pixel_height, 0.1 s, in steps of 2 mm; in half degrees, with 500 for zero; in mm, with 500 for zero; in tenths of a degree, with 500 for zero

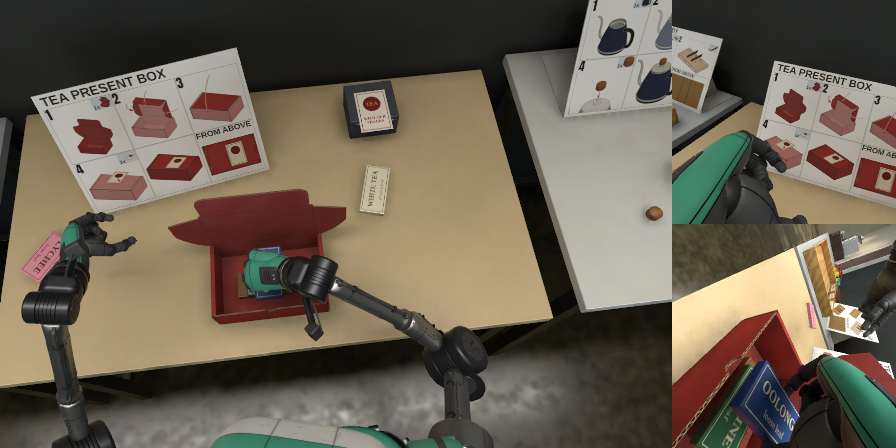R -146 1006 328, -5 86 51, -99 1 -12, 35, tips 15 13 124, 15 80 125, 6 45 63, -10 43 56, -22 42 51. L -421 898 373, 47 70 53, 73 2 -68, 33, tips 15 -13 125, 15 -80 125, 6 -43 74, -10 -40 66, -21 -39 60. Base. Camera 1898, 0 92 39, 100 0 0

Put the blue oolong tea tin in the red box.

R268272432501499500485t501521497i502481497m500500500r500499500l500500500 L117229500500500500501t500500500i500501500m500500500r500500500l501500500
